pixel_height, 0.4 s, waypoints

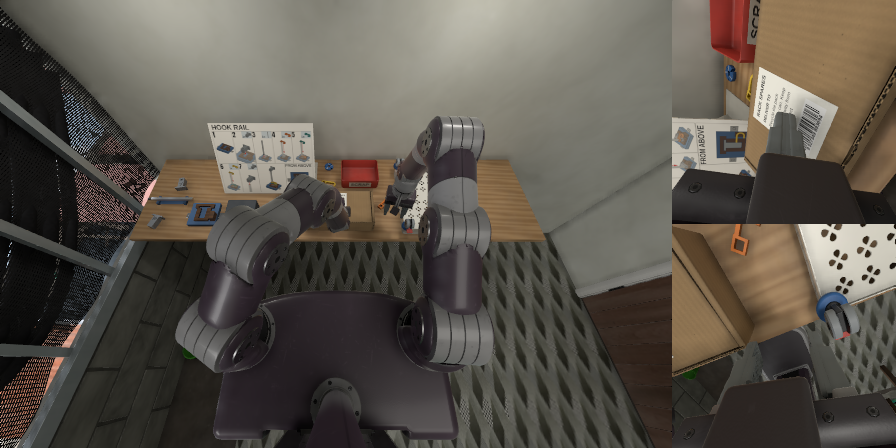R 216 767 489, -1 100 0, 97 1 -23, 50. L 6 804 542, 0 70 72, 1 72 -70, 0. Base. Head 0 60. Camera 905, 0 87 50, 100 0 0

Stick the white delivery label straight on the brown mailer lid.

R393211139500500500501 L337212084500500500501 B500500500
